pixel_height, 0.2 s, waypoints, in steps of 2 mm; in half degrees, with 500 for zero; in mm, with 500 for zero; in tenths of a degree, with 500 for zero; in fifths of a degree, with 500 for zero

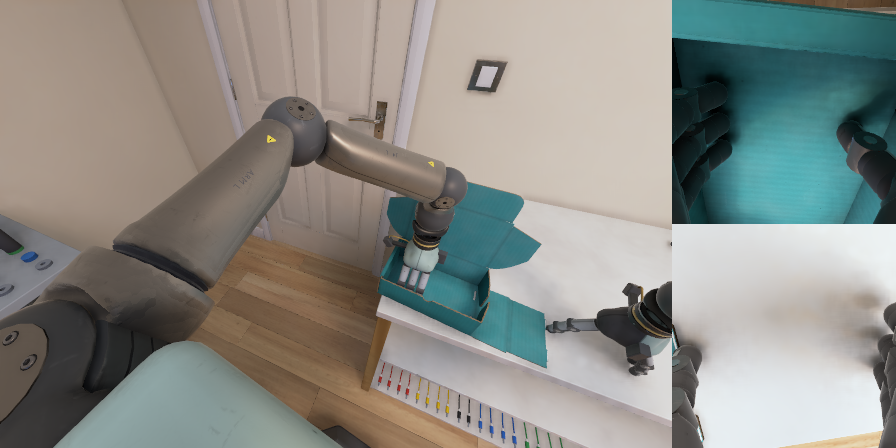R 569 573 219, 11 99 13, 87 -3 -49, 126, tips 0 -70 147, 23 74 146, 0 74 147, -23 74 146. L 210 572 385, 3 100 -3, 48 1 88, 76, tips 0 47 145, 23 -46 146, 0 -46 147, -23 -46 146. Base. Head 29 43. Camera 1393, 0 69 73, 100 0 0

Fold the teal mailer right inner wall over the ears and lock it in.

R592331425499499499500t500479490i500500500m500499500r500500500 L412281405499502499504t500504499i500497501r500500500 B500500500
